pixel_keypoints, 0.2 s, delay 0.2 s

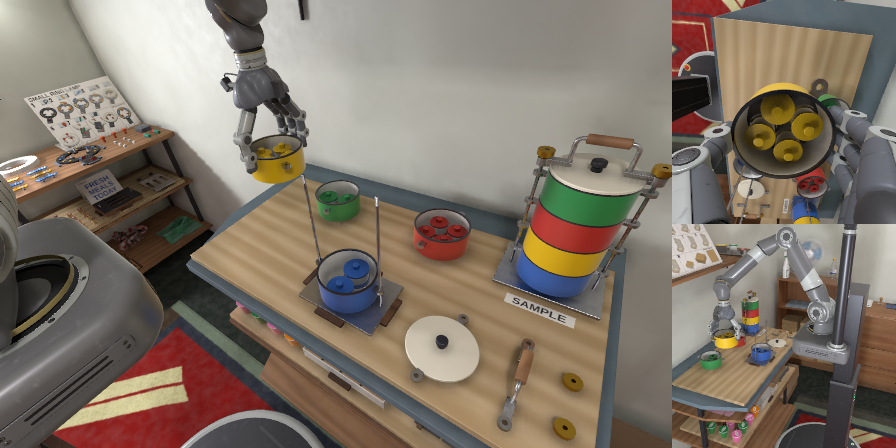R -143 -173 733, 11 77 63, 56 -57 60, 122, tips 0 -74 176, 30 64 178, 0 72 177, -30 66 178. Base. Camera 582, -11 -78 -62

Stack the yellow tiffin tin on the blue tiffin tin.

R445261350438377360476341370t500522501i500492500m500484501r500490501 B500500500
